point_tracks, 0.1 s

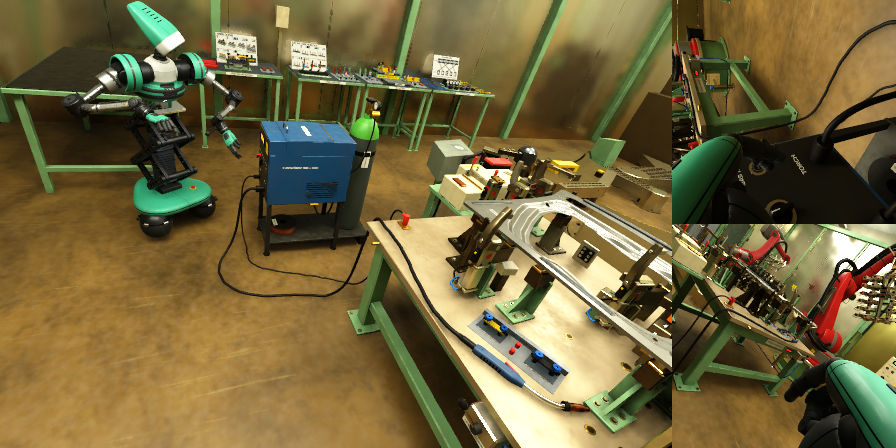R -837 -444 1762, 32 88 35, 86 -11 -50, 50, tips 15 2 124, 15 91 125, 6 43 75, -10 40 66, -22 39 60. L -622 -463 2208, 48 48 73, -28 -71 65, 96, tips 15 12 123, 24 -105 124, 6 -107 125, -10 -40 66, -21 -39 59. Base. Camera 1631, 15 -82 -55
0: (158.4, 112.1, 1.719)
1: (165.9, 137.2, 1.779)
2: (174.4, 133.9, 1.744)
3: (0.015, 0.002, 0.124)
4: (0.015, 0.091, 0.125)
5: (0.006, 0.043, 0.075)
6: (-0.010, 0.040, 0.066)
7: (-0.022, 0.039, 0.060)
10: (223.7, 137.7, 2.119)
11: (236.3, 145.0, 2.245)
12: (238.1, 155.5, 2.170)
13: (0.015, 0.012, 0.123)
14: (0.024, -0.105, 0.124)
15: (0.006, -0.107, 0.125)
16: (-0.010, -0.040, 0.066)
17: (-0.021, -0.039, 0.059)
base: (0.000, 0.000, 0.000)

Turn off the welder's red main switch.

0: (158.3, 112.1, 1.720)
1: (165.8, 137.2, 1.779)
2: (174.4, 133.9, 1.744)
5: (0.006, 0.043, 0.074)
7: (-0.021, 0.039, 0.060)
10: (224.0, 144.6, 2.160)
11: (239.5, 146.0, 2.275)
12: (240.5, 159.5, 2.219)
16: (-0.010, -0.040, 0.067)
